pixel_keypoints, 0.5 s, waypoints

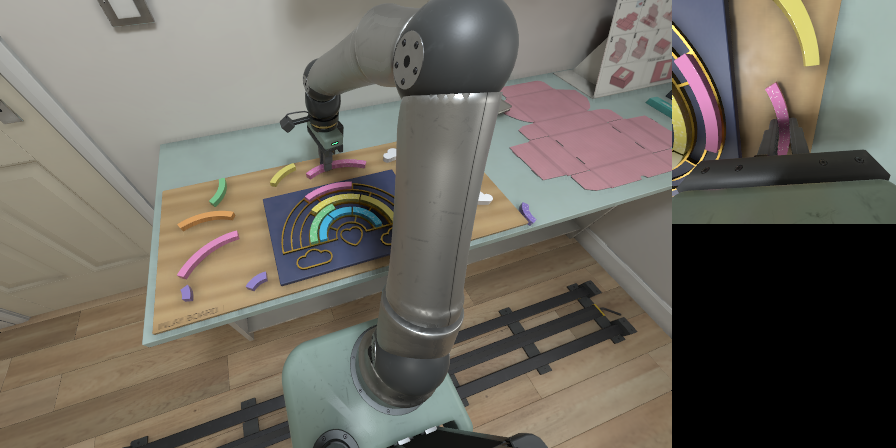R -28 -164 727, 0 57 82, -45 -73 51, 15. Base. Head -17 55. Camera 1332, 0 -57 -82

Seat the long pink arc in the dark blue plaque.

R502337418503406434501397426 B500500500 E499500
